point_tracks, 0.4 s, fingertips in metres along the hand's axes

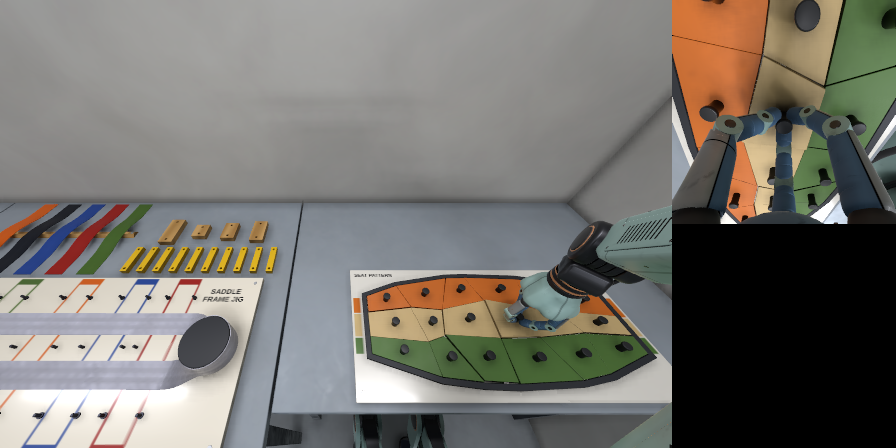R 427 217 523, 2 70 72, -38 67 -64, 8, tips 0 -12 147, 10 6 147, -11 6 146. Base. Head 0 46. Camera 562, 0 -69 -72
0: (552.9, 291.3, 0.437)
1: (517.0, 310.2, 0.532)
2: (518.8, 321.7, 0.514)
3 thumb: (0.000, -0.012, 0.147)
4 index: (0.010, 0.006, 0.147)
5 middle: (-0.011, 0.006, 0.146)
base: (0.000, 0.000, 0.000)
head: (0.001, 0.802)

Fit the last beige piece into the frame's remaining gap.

0: (550.7, 292.2, 0.441)
1: (515.7, 312.4, 0.534)
2: (516.9, 320.4, 0.521)
3 thumb: (0.000, -0.011, 0.146)
4 index: (0.009, 0.005, 0.146)
5 middle: (-0.010, 0.006, 0.145)
